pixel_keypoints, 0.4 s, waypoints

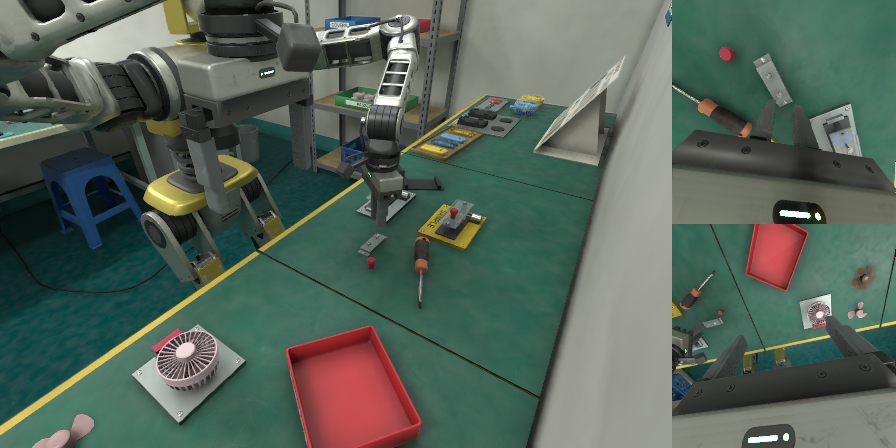R -77 -51 380, 1 83 56, -61 45 -65, 110. L 92 -15 774, 2 82 57, -25 -55 80, 24. Base. Camera 485, -1 -83 -56

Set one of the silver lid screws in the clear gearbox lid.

R410244501 L543427503536494502545509504 B500500500
